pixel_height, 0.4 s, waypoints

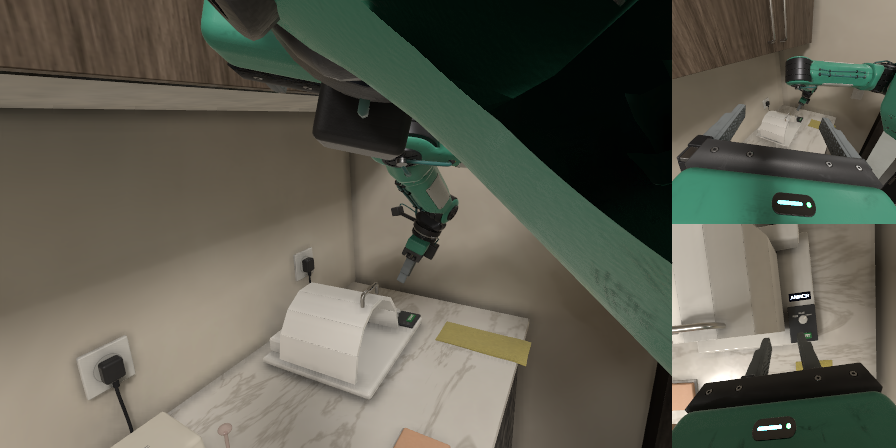R 159 376 888, -36 91 20, 46 -1 89, 38. L 24 -23 238, 5 13 99, 96 25 -8, 110. Camera 561, -1 25 97, 100 6 0

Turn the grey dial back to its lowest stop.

R403290111500497499500 L372089584500500500500
